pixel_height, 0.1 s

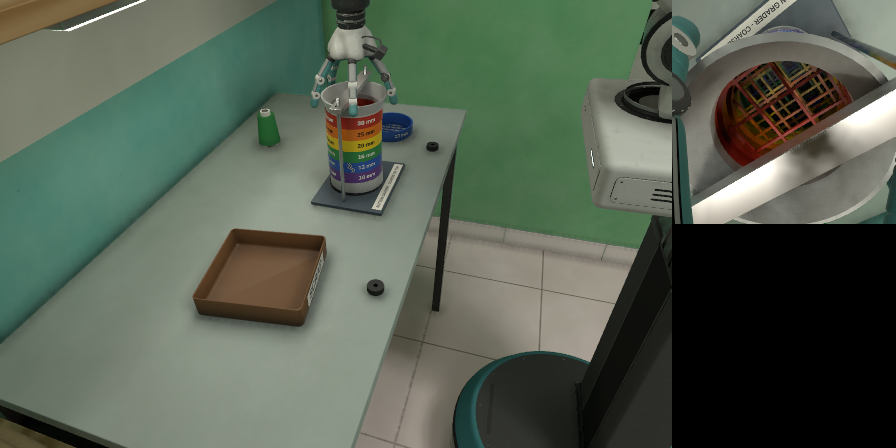R 14 432 1022, 0 100 0, -94 0 34, 158, tips 0 -90 147, 113 -37 129, 53 73 146, -53 73 147, -112 -37 129. Camera 671, -4 61 79, 100 6 0

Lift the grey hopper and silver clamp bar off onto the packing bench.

R353094239500500500490t500510500i499500501m494492500r506492500l500500500
